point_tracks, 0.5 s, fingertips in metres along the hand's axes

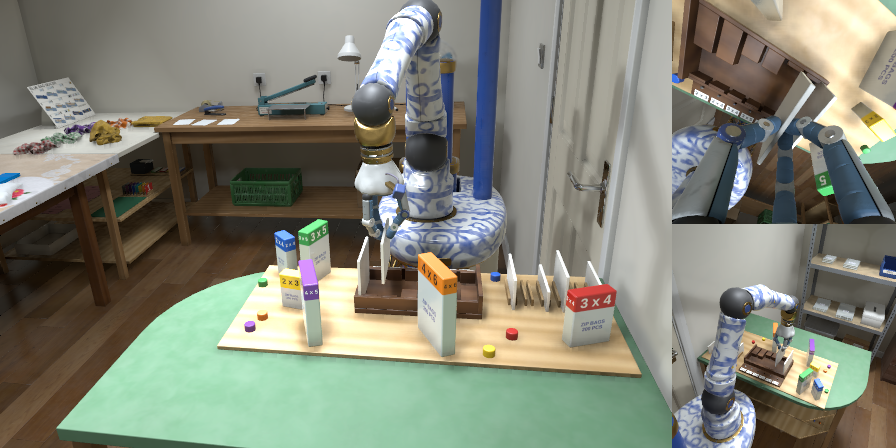R 92 15 1100, 11 90 42, -98 2 21, 2, tips 0 -12 147, 6 5 145, -6 5 146. Base. Camera 596, -5 -92 -38
0: (377.5, 173.1, 1.050)
1: (387.8, 230.7, 1.098)
2: (376.4, 230.9, 1.102)
3 thumb: (0.000, -0.012, 0.147)
4 index: (0.006, 0.005, 0.145)
5 middle: (-0.006, 0.005, 0.146)
base: (0.000, 0.000, 0.000)

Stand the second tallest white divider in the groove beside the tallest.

0: (373.8, 180.8, 1.056)
1: (383.2, 237.8, 1.104)
2: (373.1, 237.9, 1.109)
3 thumb: (0.000, -0.001, 0.141)
4 index: (-0.005, -0.002, 0.138)
5 middle: (0.006, -0.003, 0.138)
